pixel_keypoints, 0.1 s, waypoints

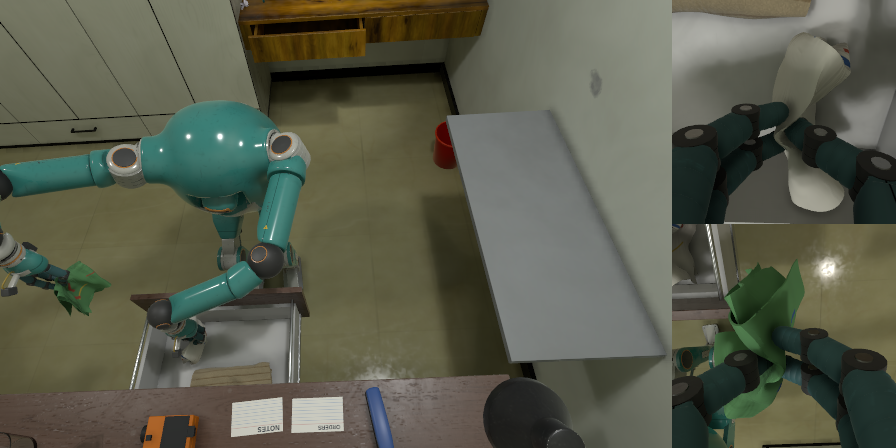R -717 149 973, 4 52 85, -100 6 1, 0, tips 0 -13 144, 12 0 145, -12 1 145. L -438 353 1168, 3 52 85, -100 5 0, 0, tips 0 9 145, 12 -5 145, -12 -4 146. Base. Camera 1840, -5 -53 -85

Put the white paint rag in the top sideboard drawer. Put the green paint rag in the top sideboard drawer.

R187555500t500517491i500487493m500486492 L351652506363669505368668505t500480489i500512493m500516492 B500500500
